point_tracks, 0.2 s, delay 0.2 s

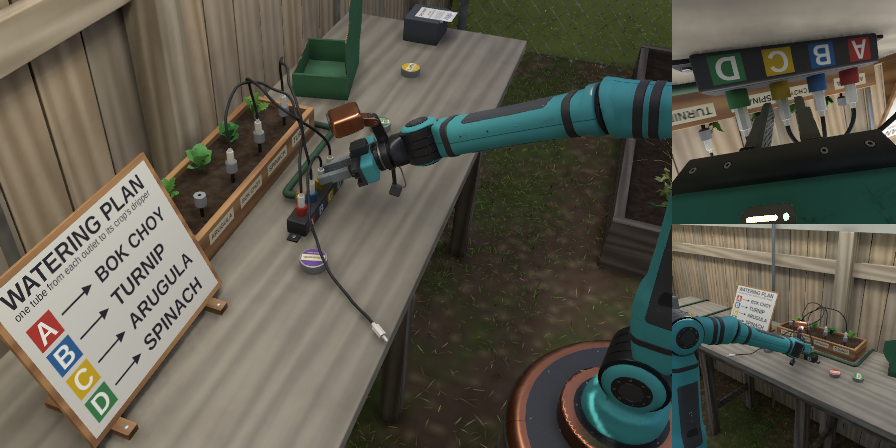R -25 -107 1479, -91 28 31, -7 64 -77, 28. Camera 1778, 0 -77 -64
0: (375.7, 156.0, 1.442)
1: (324.4, 166.6, 1.497)
2: (322.6, 179.7, 1.460)

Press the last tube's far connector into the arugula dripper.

0: (380.1, 155.9, 1.441)
1: (328.7, 166.7, 1.496)
2: (327.0, 179.7, 1.459)
